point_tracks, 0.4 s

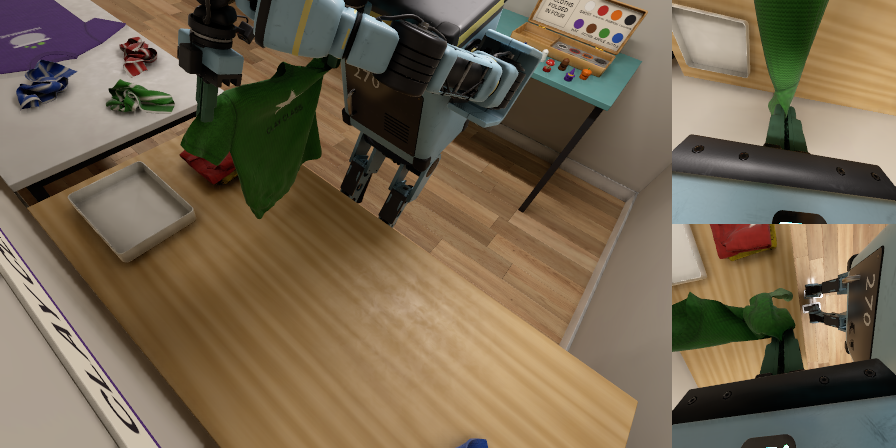R -4 -367 804, -23 51 83, 62 -58 53, 4. L -232 -197 638, -30 74 60, 72 59 -37, 2. Base. Camera 844, 10 -62 -78
0: (347.0, 4.4, 0.705)
1: (330.0, 60.8, 0.798)
2: (336.6, 57.2, 0.810)
10: (210.2, 41.5, 0.566)
11: (207.8, 115.2, 0.634)
12: (200.5, 109.2, 0.643)
base: (0.000, 0.000, 0.000)

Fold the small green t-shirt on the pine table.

0: (347.1, 4.4, 0.705)
1: (330.4, 60.5, 0.799)
2: (336.2, 57.3, 0.810)
10: (210.4, 41.4, 0.566)
11: (207.6, 114.7, 0.634)
12: (201.0, 109.4, 0.642)
base: (0.012, -0.037, 0.000)
